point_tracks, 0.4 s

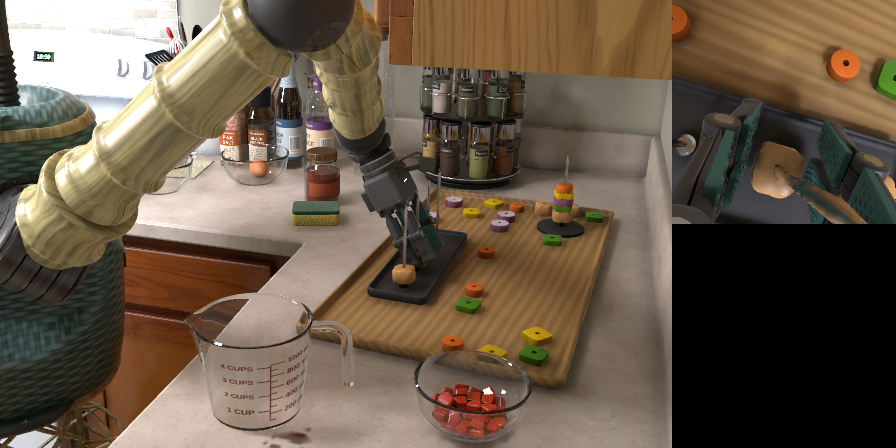R 146 41 1352, 47 87 13, -36 33 -88, 43. Base. Camera 1490, 0 -93 -36
0: (388.9, 184.6, 1.336)
1: (426.4, 240.9, 1.380)
2: (416.5, 254.2, 1.324)
base: (0.000, 0.000, 0.000)

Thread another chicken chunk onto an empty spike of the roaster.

0: (389.5, 165.2, 1.325)
1: (427.3, 222.6, 1.369)
2: (417.4, 235.2, 1.313)
